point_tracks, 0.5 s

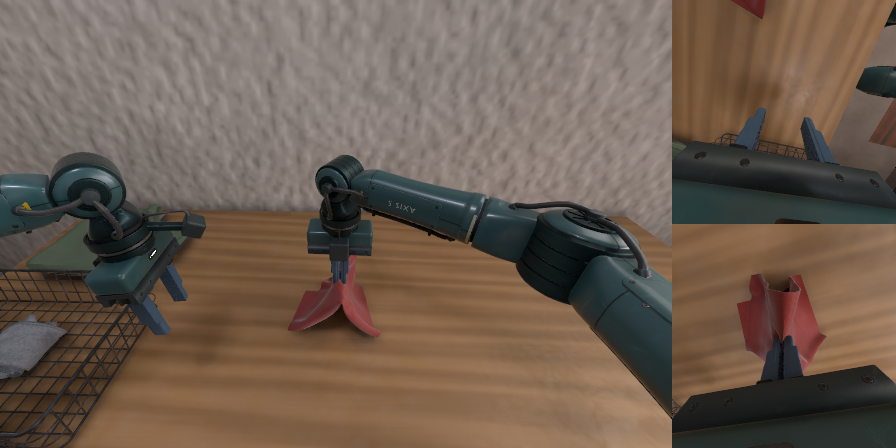R 8 102 572, 1 82 57, 100 3 -5, 4. L -249 128 439, 10 82 56, 0 57 -82, 50. Base. Head 0 34. Camera 1316, 0 -83 -56
0: (339.3, 224.6, 0.504)
1: (333.1, 274.9, 0.573)
2: (345.1, 275.3, 0.571)
10: (128.5, 246.4, 0.371)
11: (156.9, 328.9, 0.410)
12: (178.8, 290.8, 0.468)
base: (0.000, 0.000, 0.000)
head: (0.002, 0.600)

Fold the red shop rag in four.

0: (347.1, 195.5, 0.461)
1: (338.7, 253.4, 0.530)
2: (352.7, 253.9, 0.529)
10: (128.6, 246.5, 0.371)
11: (156.9, 329.0, 0.410)
12: (178.9, 290.9, 0.468)
